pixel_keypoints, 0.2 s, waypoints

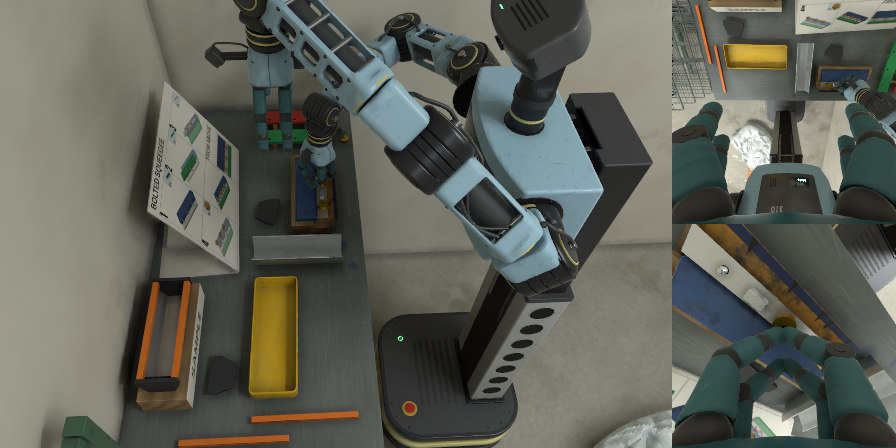R -51 -115 1397, -8 66 75, 73 55 -41, 0, tips 19 -6 130, 19 4 130, -19 5 131, -19 -5 131. L -96 -175 863, -1 61 79, -5 -79 61, 112, tips 19 66 131, 19 -66 131, -19 -66 131, -19 66 131. Base. Camera 1125, 1 -61 -80

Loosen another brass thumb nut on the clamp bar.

R481378502477424506478432503t500515493i500476485m500475485r500526484 L433240500 B500500500
